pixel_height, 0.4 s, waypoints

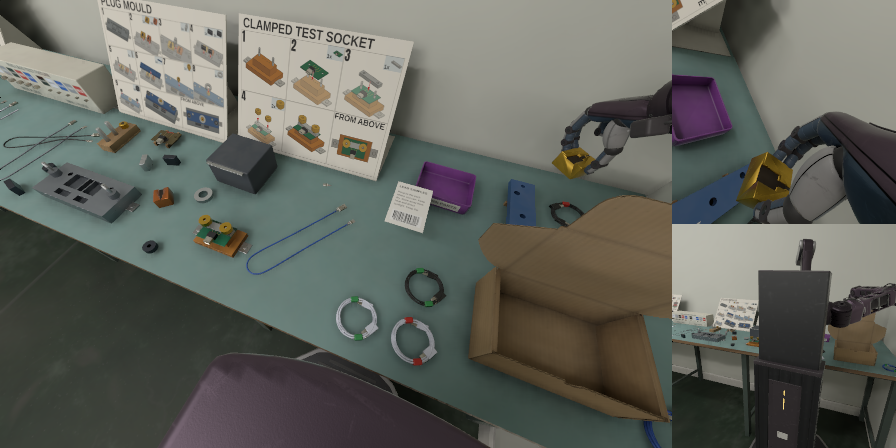R 397 288 326, 14 99 1, -9 0 100, 38, tips 13 9 105, 20 58 105, 6 61 105, -9 35 47, -18 35 43. Base. Camera 498, 0 83 55, 100 0 0

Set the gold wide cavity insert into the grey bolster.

R483136208500472500485t501519497i499489497m500491497r500500500l500500500 B500500500
